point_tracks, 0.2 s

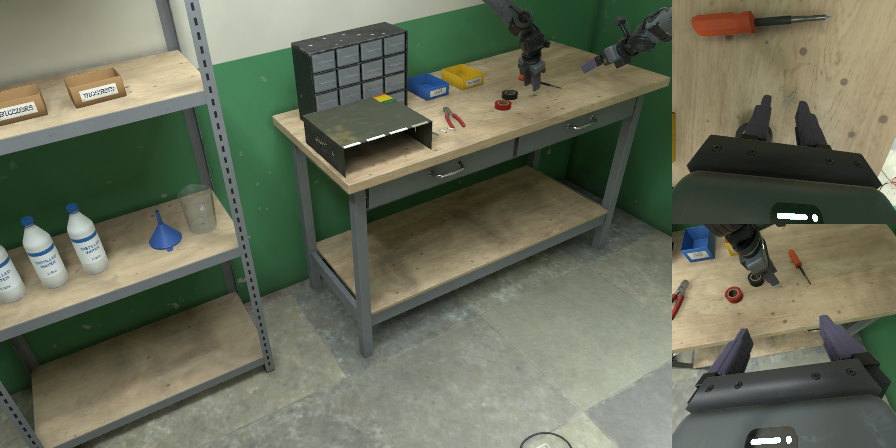R 881 -540 1825, -22 9 97, 90 -37 23, 94. L 768 -546 2126, 29 56 78, 49 61 -62, 36. Base. Camera 1781, -7 -82 -57
0: (623.0, 48.2, 1.708)
1: (583.5, 67.7, 1.812)
2: (610.1, 57.3, 1.838)
10: (530.6, 59.3, 2.032)
11: (536.1, 86.8, 2.108)
12: (525.9, 80.4, 2.143)
base: (0.000, 0.000, 0.000)

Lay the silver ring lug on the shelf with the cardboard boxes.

0: (623.1, 48.2, 1.708)
1: (583.5, 67.7, 1.812)
2: (610.1, 57.3, 1.838)
10: (531.2, 57.8, 2.042)
11: (535.3, 87.5, 2.109)
12: (526.5, 81.2, 2.148)
